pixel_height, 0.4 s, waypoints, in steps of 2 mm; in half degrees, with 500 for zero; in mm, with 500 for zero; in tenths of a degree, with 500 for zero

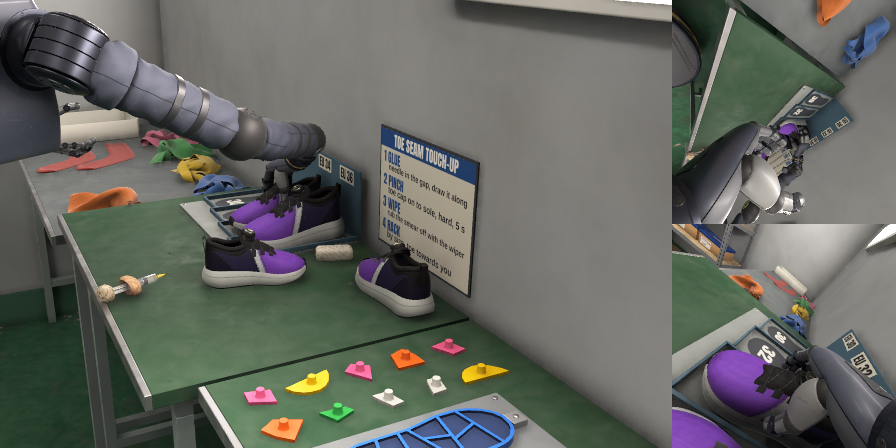R -140 572 1738, -10 99 14, -49 -17 86, 76, tips 15 3 125, 21 93 126, 4 95 126, -12 93 121, -27 94 107. L -595 400 1781, 94 -33 9, -34 -94 6, 72, tips 15 -3 124, 21 -90 125, 4 -91 125, -13 -90 122, -27 -89 109. Base. Camera 1504, 0 34 94, 100 0 0

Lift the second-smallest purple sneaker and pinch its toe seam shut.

R279177496500501500473t501519499i500490500m500494499r500500500l500500500 L082123552500500500501t500502499i500498500m500501500r500500500l499496498 B500500501
